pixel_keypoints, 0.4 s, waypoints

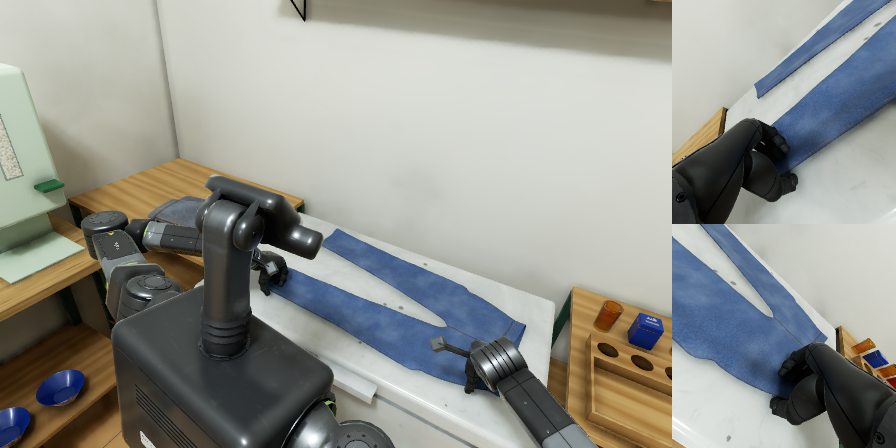R 294 340 850, -5 83 56, 40 -50 77, 33, tips 15 23 124, 21 71 126, 4 71 125, -12 71 122, -28 73 109. L -171 173 1066, -3 83 56, -57 44 -69, 32, tips 15 -23 124, 21 -70 125, 4 -70 125, -12 -71 122, -28 -73 109. Base. Camera 1577, 7 -85 -52

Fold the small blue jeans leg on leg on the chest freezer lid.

R646675504631735517633721491t502525493i500487497m500494499r500494500l500494500 L436540503435595511442587495t502477494i500511498m500506499r500506500l500505500 B500500500
